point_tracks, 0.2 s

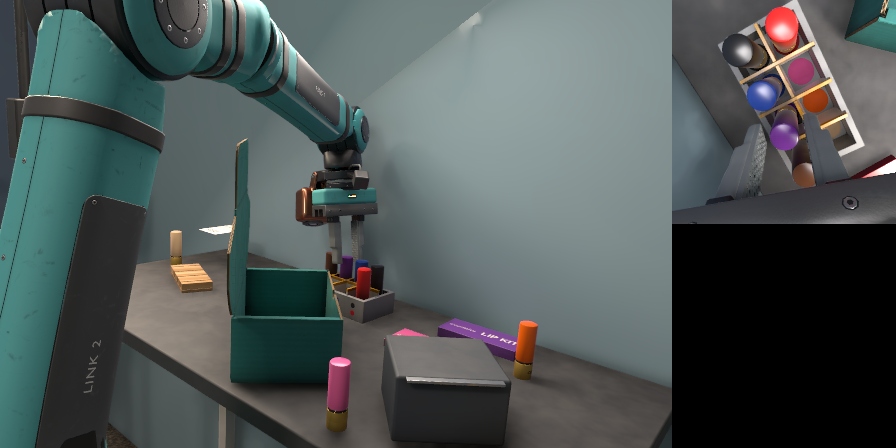R 20 58 974, 5 100 2, -85 5 -53, 32. Base. Camera 329, 6 -98 -19
0: (343.4, 188.4, 0.971)
1: (358.4, 253.9, 0.987)
2: (334.0, 256.3, 0.960)
base: (0.000, 0.000, 0.000)

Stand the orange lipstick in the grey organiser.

0: (350.5, 173.5, 0.951)
1: (365.3, 240.6, 0.969)
2: (340.4, 242.6, 0.942)
